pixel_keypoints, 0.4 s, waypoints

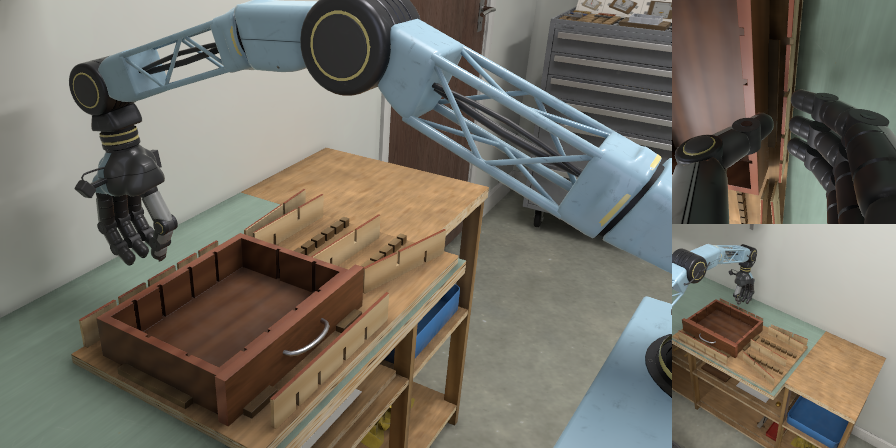R -321 37 1174, 13 92 37, -83 -11 55, 16, tips 0 -24 175, 30 16 178, 0 16 178, -30 16 178. Base. Camera 700, 1 -89 -45

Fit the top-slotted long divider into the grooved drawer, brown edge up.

R296439504319538505307535502t500508499i500498499m500498499r500498499 B500500500
